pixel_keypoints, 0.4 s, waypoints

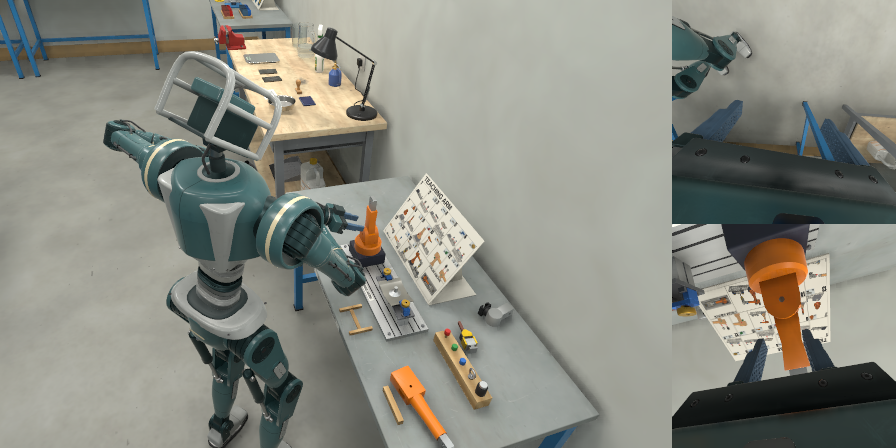R 76 -3 1618, 85 17 50, -30 -61 73, 50. L -427 -63 1699, -4 78 62, -16 -62 77, 110. Base. Camera 1956, 5 -78 -62

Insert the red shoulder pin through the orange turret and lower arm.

R515500468542527479539507471 L382433500 B500500500
